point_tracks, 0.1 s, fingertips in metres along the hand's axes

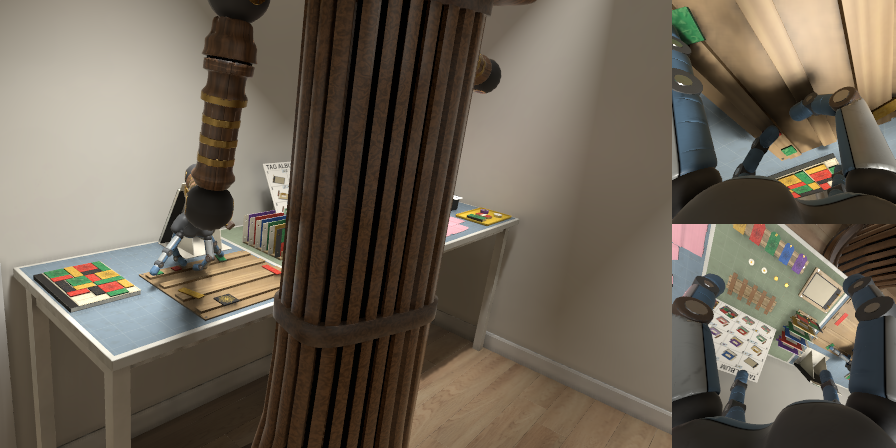R 50 -320 1811, -11 95 29, -82 8 -56, 195, tips 0 -110 179, 109 0 179, 0 109 179, -109 0 179. L -450 134 1582, -16 97 21, 88 23 -41, 29, tips 0 24 163, 146 0 158, 0 -24 163, -146 0 157. Base. Camera 1470, 11 -95 -29
0: (353.5, 97.1, 1.776)
1: (373.3, 132.7, 1.872)
2: (323.7, 131.2, 1.751)
3 thumb: (0.000, -0.110, 0.179)
4 index: (0.109, 0.000, 0.179)
5 middle: (0.000, 0.109, 0.179)
6 ring: (-0.109, 0.000, 0.179)
10: (192.5, 228.9, 1.558)
11: (194.7, 268.6, 1.572)
12: (182.6, 264.4, 1.592)
13 thumb: (0.000, 0.024, 0.163)
14 index: (0.146, 0.000, 0.158)
15 middle: (0.000, -0.024, 0.163)
16 ring: (-0.146, 0.000, 0.157)
base: (0.000, 0.000, 0.000)

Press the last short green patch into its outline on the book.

0: (353.5, 97.1, 1.776)
1: (373.3, 132.6, 1.872)
2: (323.7, 131.3, 1.751)
10: (192.0, 227.0, 1.555)
11: (194.1, 266.9, 1.569)
12: (182.0, 262.7, 1.589)
14 index: (0.150, 0.000, 0.152)
